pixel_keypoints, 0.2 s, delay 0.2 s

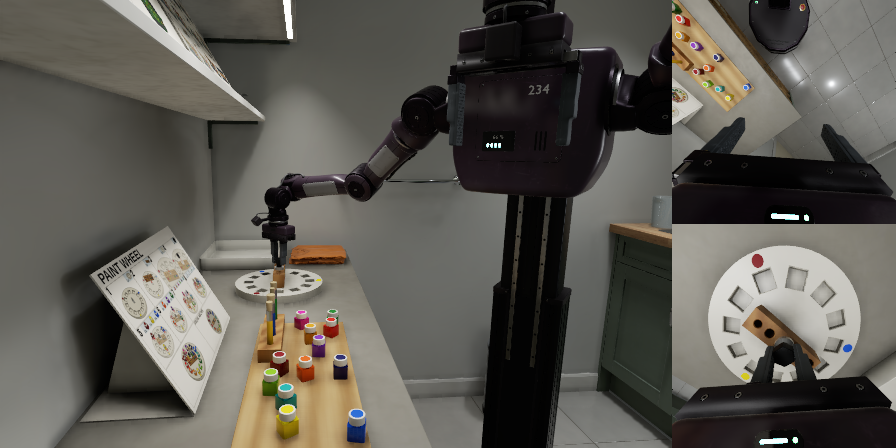R -190 121 1376, 0 98 18, -79 -11 60, 26. L 199 -104 483, -1 98 18, 78 12 -61, 110. Base. Camera 470, 1 -98 -18

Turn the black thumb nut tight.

R442500500444553505441552494 L676203500 B500500500
